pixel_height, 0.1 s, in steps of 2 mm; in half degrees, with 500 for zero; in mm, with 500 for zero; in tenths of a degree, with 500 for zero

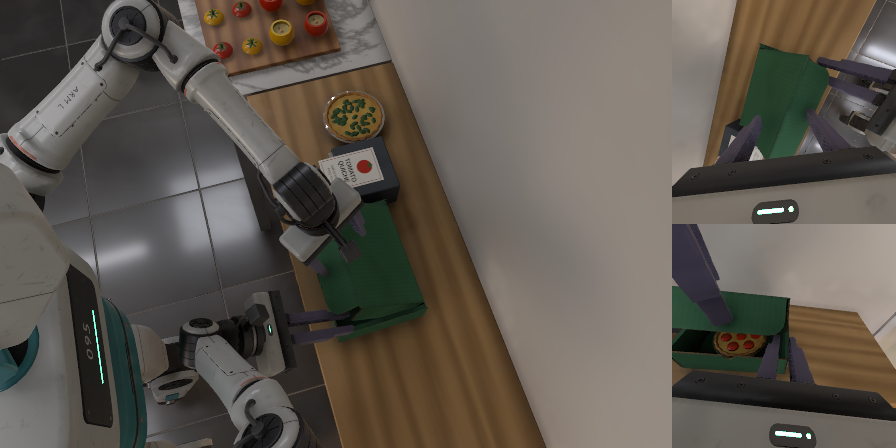R 13 1015 236, 84 48 24, 25 3 -97, 16. L 8 943 347, 20 98 5, -68 18 -71, 83. Base. Camera 1962, 0 92 38, 100 0 0

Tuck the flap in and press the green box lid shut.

R343334475500499508500 L340247509501499499499 B500500500
